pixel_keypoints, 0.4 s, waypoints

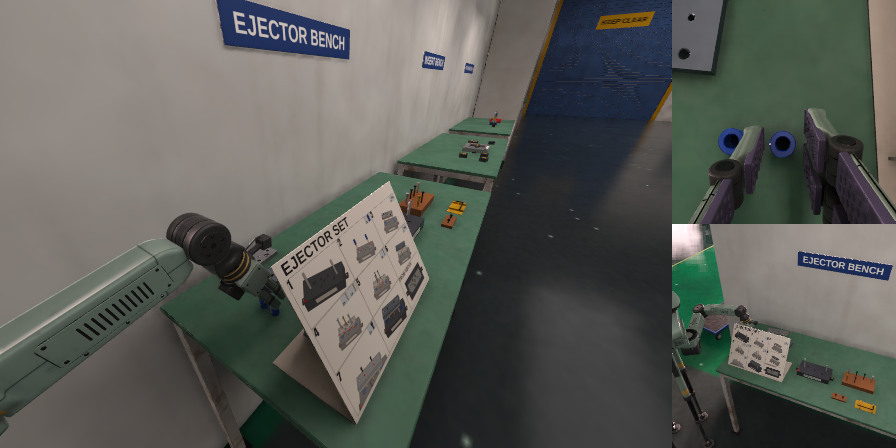R -149 163 585, 25 57 78, 84 27 -47, 28. Base. Camera 495, 0 -87 -49

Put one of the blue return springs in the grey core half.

R410588533431613522442622533
